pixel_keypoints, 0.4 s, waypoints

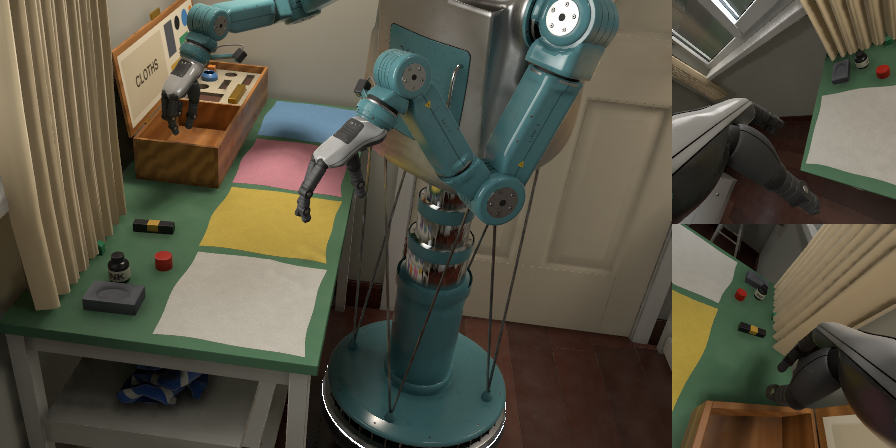R -323 -206 1493, -7 85 52, -55 41 -73, 12, tips 15 28 124, 15 66 125, 6 43 74. L -6 -36 1113, -7 85 51, 77 -28 57, 96, tips 15 12 123, 21 -106 124, 4 -106 125. Base. Camera 1493, 7 -85 -52

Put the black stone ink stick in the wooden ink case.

R318351429325429435318442428t500500500i500499500m500500500 L501359500523450500466479500 B500500500
